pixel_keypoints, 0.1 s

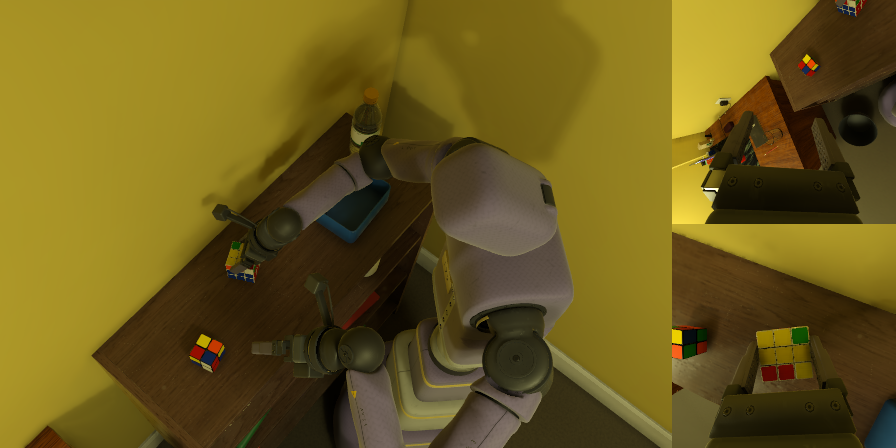R -192 63 1424, -55 34 76, 20 -83 52, 55. L -88 193 1092, -69 12 71, 72 14 68, 68. Camera 2242, 5 -46 -89

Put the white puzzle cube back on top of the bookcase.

R430517515397564517404521511 L495685500
